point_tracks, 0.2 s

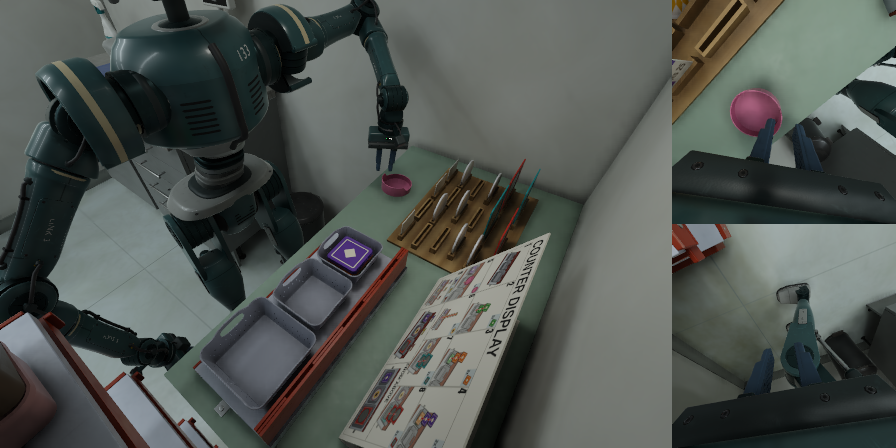R -414 385 965, 26 39 88, -72 -54 45, 30. L 147 -176 999, -1 72 69, -100 -4 2, 26. Base. Camera 1509, -3 -70 -71
0: (164.9, 352.3, 0.859)
1: (198.6, 360.1, 0.954)
2: (189.7, 348.1, 0.976)
10: (388.3, 129.0, 0.915)
11: (375.8, 165.0, 0.999)
12: (390.9, 165.5, 0.998)
base: (0.000, 0.000, 0.000)

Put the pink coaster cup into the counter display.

0: (164.8, 352.4, 0.859)
1: (198.5, 360.3, 0.954)
2: (189.6, 348.2, 0.976)
10: (387.0, 132.0, 0.937)
11: (376.7, 166.4, 1.025)
12: (391.5, 166.8, 1.020)
